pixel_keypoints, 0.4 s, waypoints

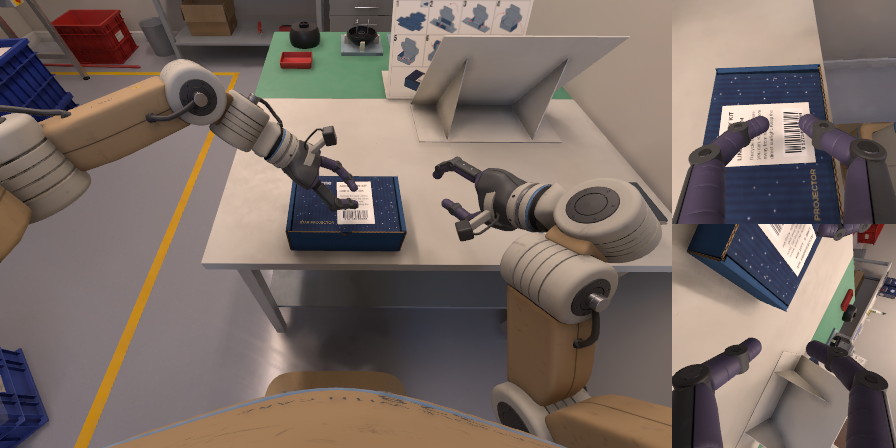R 190 -60 495, -33 -25 91, -40 -84 -37, 40, tips 0 -29 146, 0 28 146. L 30 -57 548, 73 40 55, -1 82 -58, 26, tips 0 22 146, 0 -21 147. Base. Head 0 54. Camera 1340, 0 -58 -82

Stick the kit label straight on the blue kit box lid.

R666465500611471502601422498t500500500i500499500 L403367407464440412466409423t500500500i500500500 B500500500 E499500
